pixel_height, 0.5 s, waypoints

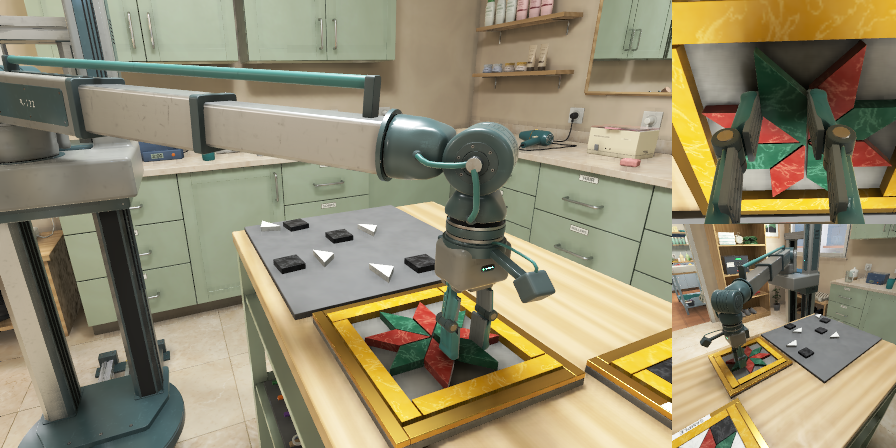R 153 307 423, 0 100 0, -93 0 -37, 33. Base. Camera 346, -1 33 94, 100 3 0

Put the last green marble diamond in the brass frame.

R463340037500500500515 B500500500
